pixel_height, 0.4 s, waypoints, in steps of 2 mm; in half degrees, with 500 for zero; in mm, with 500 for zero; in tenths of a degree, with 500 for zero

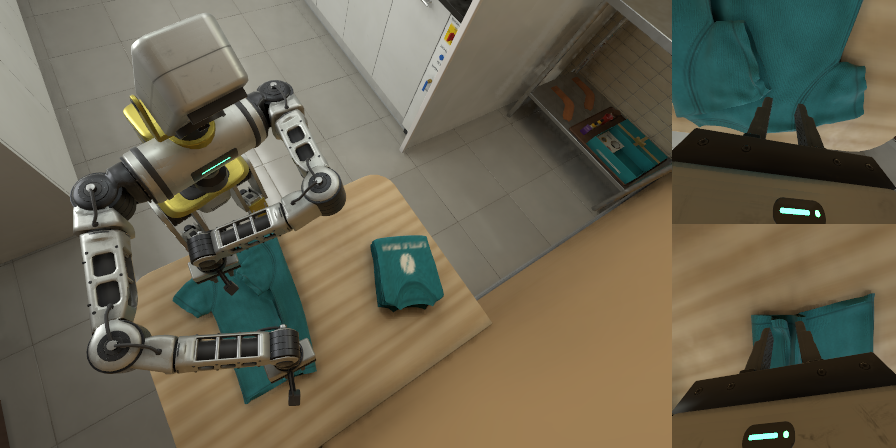R 7 909 2, 11 97 -20, -90 1 -44, 32. L -199 908 238, 0 100 0, -90 0 -44, 32. Base. Camera 1768, 11 91 41, 99 -12 0

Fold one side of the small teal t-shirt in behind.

R297365427504500503483 L227272436 B500500500
